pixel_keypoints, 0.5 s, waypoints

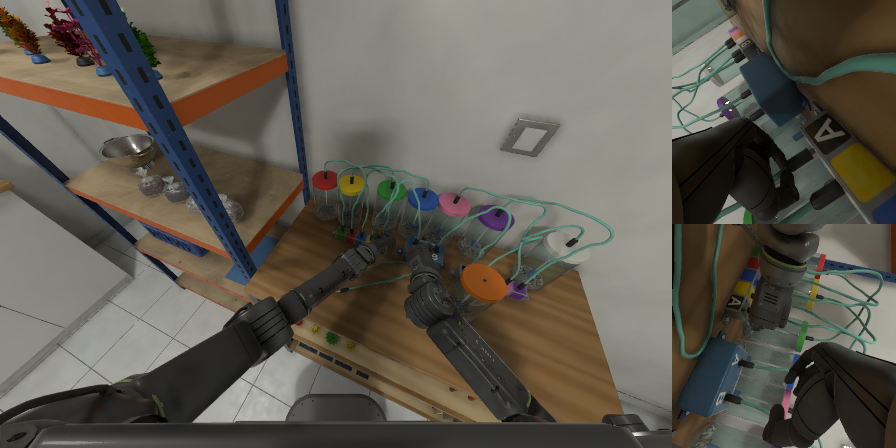R 251 90 612, 72 -5 69, -51 -72 47, 16, tips 14 20 91, 14 59 92, 5 36 62, -8 34 56, -18 33 50. L 165 35 769, 14 -59 79, -99 -14 8, 0, tips 15 -30 90, 16 -44 92, 5 -38 53, -9 -36 47, -18 -35 43. Base. Head 0 49. Camera 672, 0 -66 -75

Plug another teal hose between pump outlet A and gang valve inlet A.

R568559502596557499585538505t500500500i500500500m500500500r500500501l500500500 L548551502542513503551515502t504476482i506523479m500500500r500500500l500500500 B500500500 E501500
